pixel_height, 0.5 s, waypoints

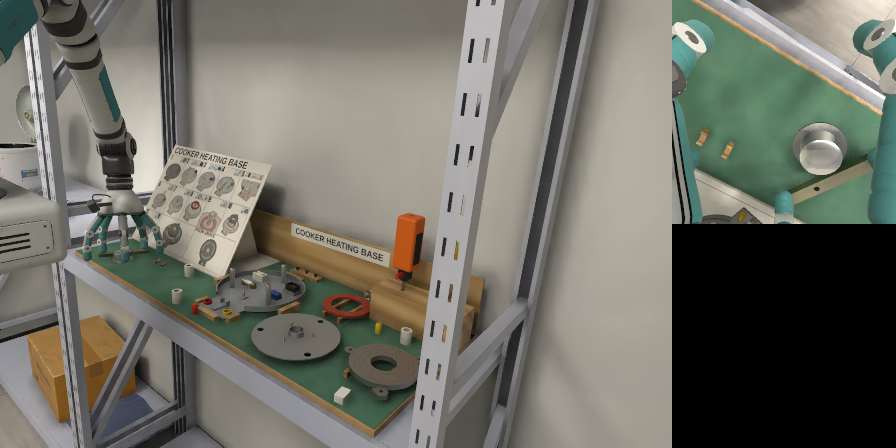R -496 397 1029, 8 98 -16, -44 18 88, 147, tips 0 -82 147, 78 -26 147, 48 66 147, -48 66 147, -78 -26 147. Base. Camera 451, 2 28 96, 100 -6 0

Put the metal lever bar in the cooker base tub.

R123254040501503500501t500501500i499500500m500500500r500500500l501501500 B500500500
